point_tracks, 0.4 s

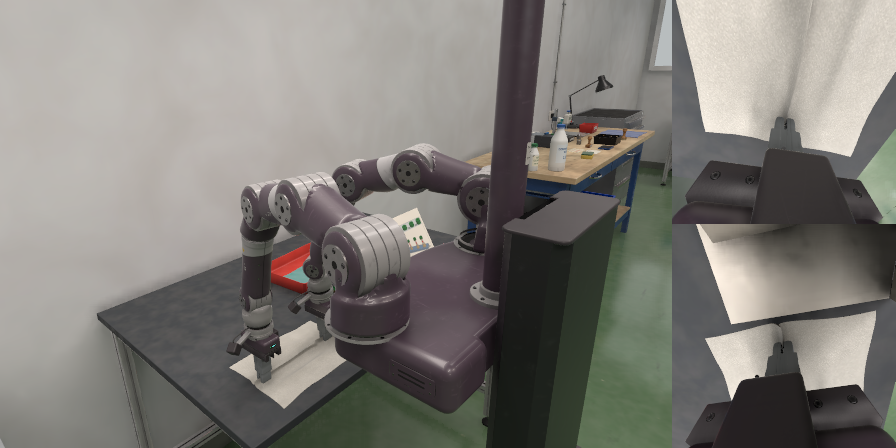R -29 313 1327, 9 91 39, 74 21 -64, 2. L -180 378 1168, 4 94 34, 73 21 -65, 2. Base. Camera 761, -4 -94 -34
0: (320.4, 297.2, 1.280)
1: (321.8, 331.8, 1.335)
2: (327.5, 334.6, 1.320)
10: (258.7, 333.2, 1.127)
11: (266.0, 376.3, 1.161)
12: (260.3, 372.6, 1.175)
base: (0.000, 0.000, 0.000)

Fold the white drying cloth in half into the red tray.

0: (320.6, 297.0, 1.279)
1: (322.6, 331.8, 1.333)
2: (327.7, 334.3, 1.320)
10: (258.4, 332.9, 1.127)
11: (265.4, 375.8, 1.161)
12: (260.3, 372.5, 1.174)
